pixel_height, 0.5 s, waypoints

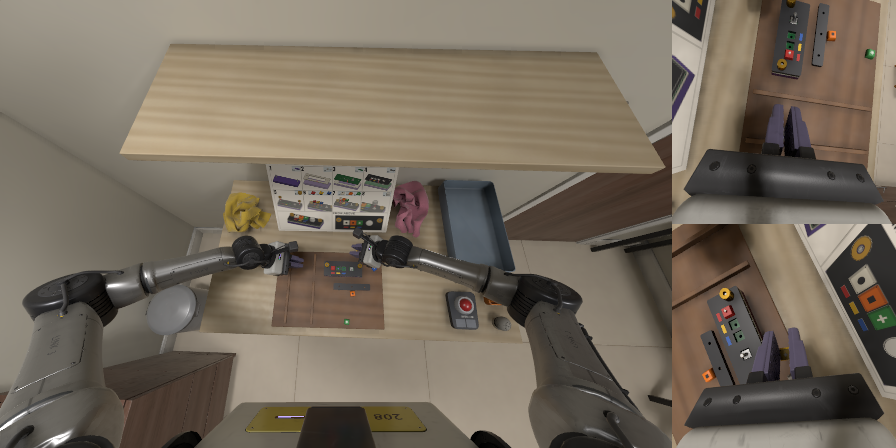R 72 769 196, -62 76 20, 31 0 95, 15. L -128 733 147, 67 74 -2, -3 0 -100, 7. Base. Head 0 69. Camera 832, 0 93 36, 100 0 0

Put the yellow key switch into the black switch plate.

R338263075500473500495 L296262099500500500502 B500500500 E500500
